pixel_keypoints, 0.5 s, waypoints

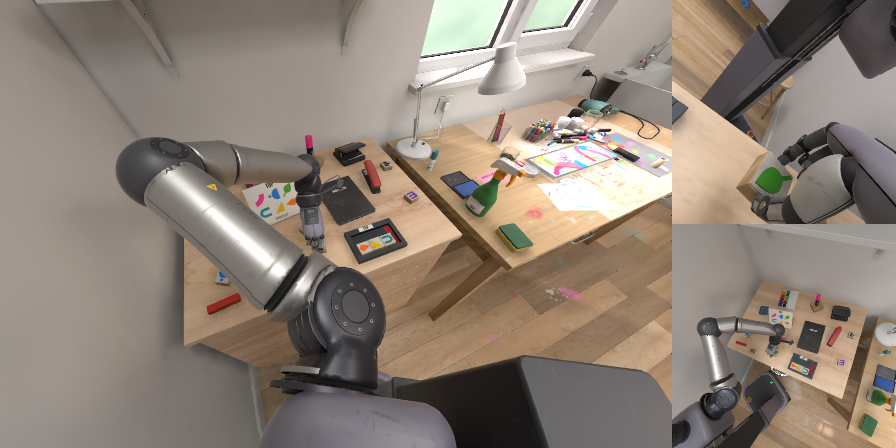R -47 53 612, 0 62 79, 13 78 -61, 22, tips 13 15 104, 13 62 106, 6 38 53, -8 35 48. Base. Head -83 52. Camera 1408, 0 -62 -79

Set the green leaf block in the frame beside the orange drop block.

R504469537499509518507516546t501518496i501483496m500500500r500501499 B500500500
